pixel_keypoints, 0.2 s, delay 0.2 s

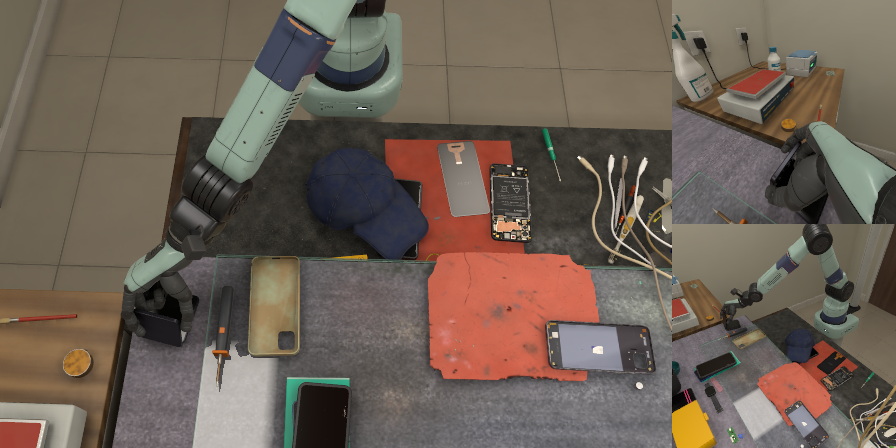R -260 152 944, 7 89 44, -99 10 -5, 34, tips 17 12 125, 17 79 125, 7 43 67, -10 41 61, -22 40 56. Camera 975, 0 -44 -90

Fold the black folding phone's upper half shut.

R306543505347644505295651504t499485500i498522500m499500507r500500502l500500502
